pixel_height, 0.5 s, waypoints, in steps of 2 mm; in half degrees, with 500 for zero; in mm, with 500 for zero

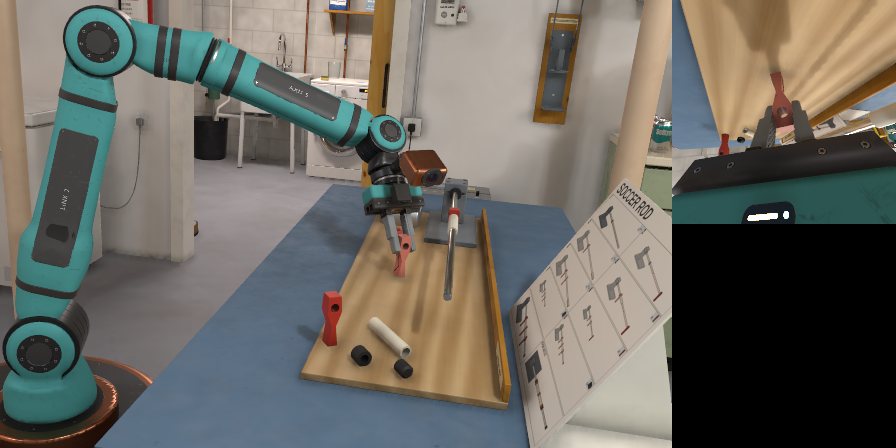R 154 388 1179, 23 82 -53, 92 0 40, 22. Camera 1264, 2 29 96, 100 -6 0

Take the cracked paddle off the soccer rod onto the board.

R402247436500500500524
